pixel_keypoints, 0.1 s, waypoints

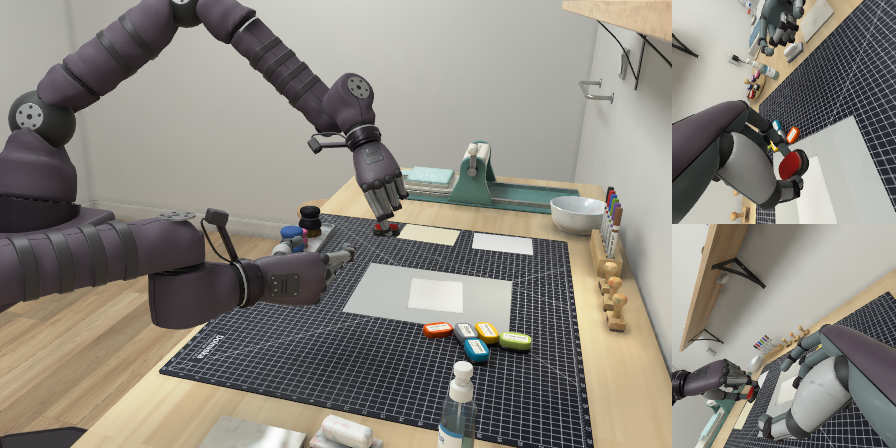R -23 32 931, 29 -24 92, 95 12 -27, 40, tips 15 3 140, 15 81 141, 6 35 80, -9 32 70, -22 32 62. L 91 4 1112, 33 88 35, -6 -35 94, 15, tips 15 -20 140, 15 -63 141, 6 -36 69, -9 -35 61, -22 -34 55. Camera 527, 1 -94 -35

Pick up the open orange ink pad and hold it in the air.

R456566499467527499501534500t500500500i500500500m500500500r500500500l500500500 L492398438515493427514499438t500490498i501510497m500499498r500499498l500500499
